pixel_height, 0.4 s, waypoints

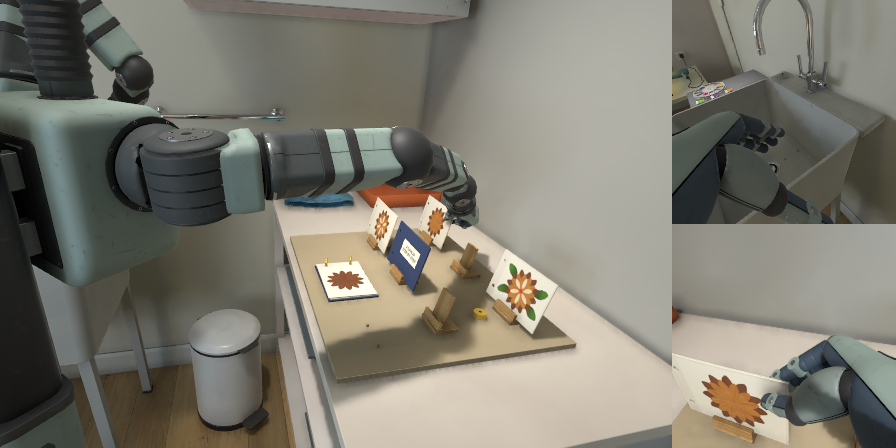R 310 367 959, -29 64 71, 96 23 19, 0, tips 13 31 105, 20 43 106, 5 43 106, -8 33 55. L -535 208 1022, -2 77 64, 100 0 3, 81, tips 13 10 103, 18 -89 104, 3 -89 105, -11 -90 102. Base. Camera 472, 2 38 92, 100 -4 0

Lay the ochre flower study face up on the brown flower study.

R451214114500500500501t501510497i499497498m500495497r500500497 L120137264500500500500 B500500500
